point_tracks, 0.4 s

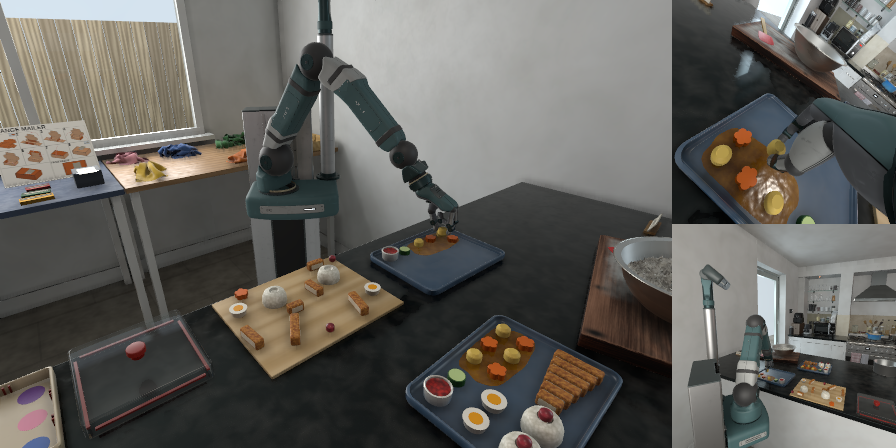R 300 14 1061, 13 85 52, 73 28 -63, 11, tips 15 27 124, 15 64 126, 7 43 69. Base. Camera 523, -1 -91 -42
0: (442.9, 189.8, 0.998)
1: (436.9, 226.2, 1.071)
2: (447.1, 229.4, 1.051)
3: (0.015, 0.027, 0.124)
4: (0.015, 0.064, 0.126)
5: (0.007, 0.043, 0.069)
base: (0.000, 0.000, 0.000)

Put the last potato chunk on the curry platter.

0: (441.6, 202.6, 1.013)
1: (437.5, 238.4, 1.082)
2: (443.8, 240.5, 1.069)
3: (0.015, 0.032, 0.124)
4: (0.016, 0.059, 0.125)
base: (0.000, 0.000, 0.001)
